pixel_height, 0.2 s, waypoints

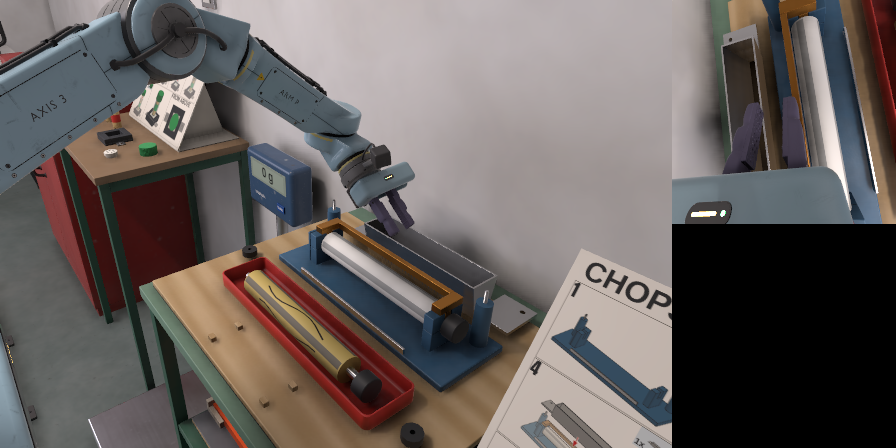R 92 393 699, 50 64 -58, -79 7 -61, 22. Base. Camera 533, 0 49 87, 100 -1 0

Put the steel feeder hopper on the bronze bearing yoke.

R403217148510500492500 B500500500
